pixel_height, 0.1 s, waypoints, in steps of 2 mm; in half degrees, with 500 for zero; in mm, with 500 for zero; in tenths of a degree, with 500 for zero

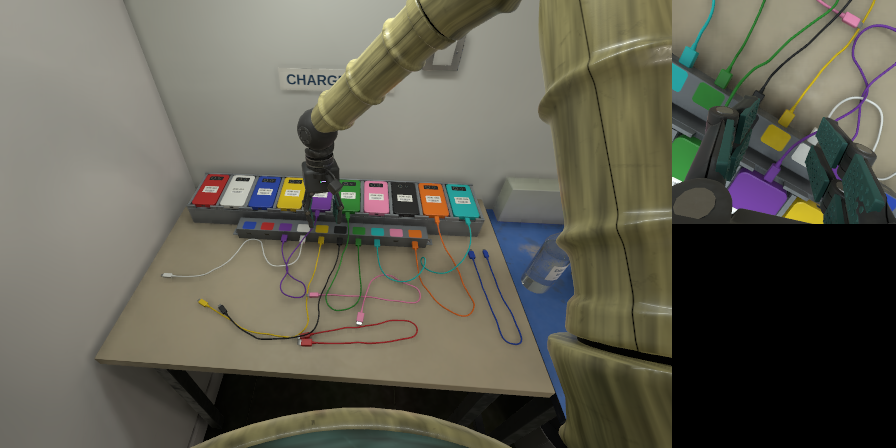R -33 572 610, 3 99 -10, -98 1 -21, 57. Base. Camera 1496, 0 70 71, 100 0 0

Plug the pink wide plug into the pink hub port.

R330230457499433499503 B500500500
